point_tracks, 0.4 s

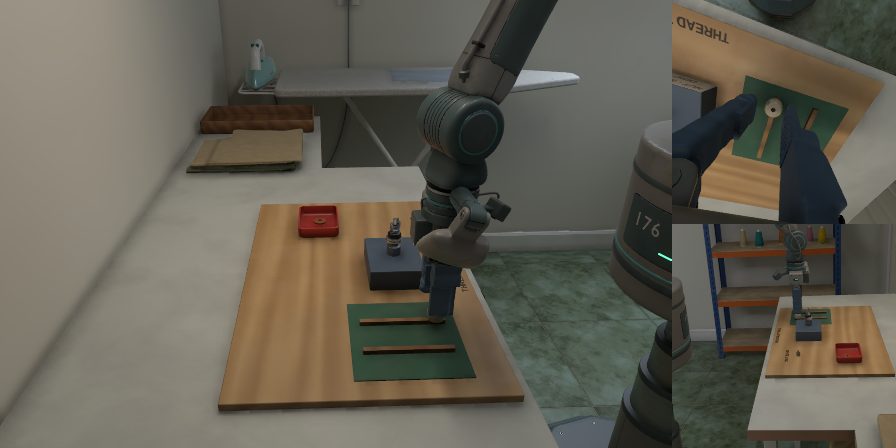R 140 109 716, 0 90 44, 6 44 -89, 35. Camera 472, -1 -89 -45
0: (447.5, 223.9, 0.662)
1: (434.4, 292.2, 0.740)
2: (444.0, 315.8, 0.691)

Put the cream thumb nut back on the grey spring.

0: (445.6, 237.4, 0.673)
1: (433.0, 303.4, 0.751)
2: (442.3, 327.3, 0.702)
